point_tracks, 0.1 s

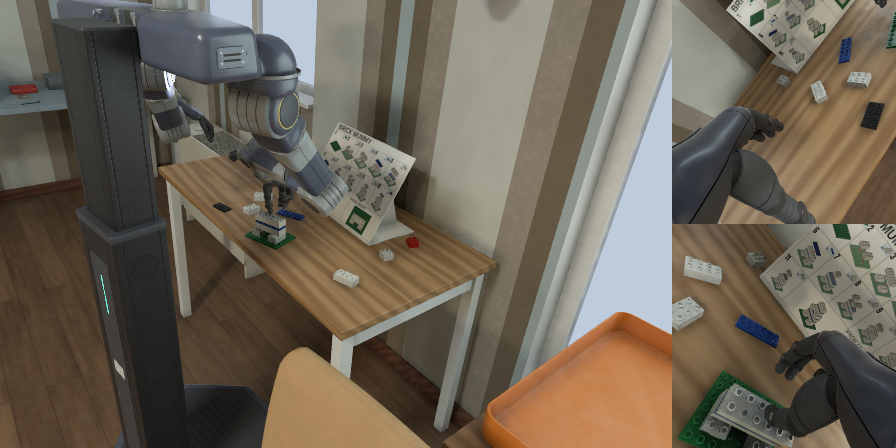R -184 -53 1522, -5 88 47, 56 -37 74, 37, tips 15 20 125, 23 73 126, 7 73 125, -10 40 66, -21 39 59. L -497 -296 1716, -6 89 46, -98 5 -21, 96, tips 15 12 123, 21 -106 124, 4 -106 125, -13 -107 122, -28 -104 102. Base. Camera 765, 6 -88 -46
0: (275.4, 169.6, 1.465)
1: (269.3, 208.9, 1.501)
2: (281.5, 202.6, 1.544)
3: (0.015, 0.020, 0.125)
4: (0.023, 0.073, 0.126)
5: (0.007, 0.073, 0.125)
6: (-0.010, 0.040, 0.066)
7: (-0.021, 0.039, 0.059)
10: (189.5, 103.7, 1.661)
11: (174.9, 138.2, 1.704)
12: (209.4, 137.9, 1.728)
13: (0.015, 0.012, 0.123)
14: (0.021, -0.106, 0.124)
15: (0.004, -0.106, 0.125)
16: (-0.013, -0.107, 0.122)
17: (-0.028, -0.104, 0.102)
base: (0.000, 0.000, 0.000)

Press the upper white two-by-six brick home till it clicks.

0: (275.6, 171.0, 1.469)
1: (269.6, 210.2, 1.505)
2: (281.6, 203.9, 1.547)
10: (189.5, 103.7, 1.661)
11: (174.8, 138.2, 1.704)
12: (209.4, 137.9, 1.728)
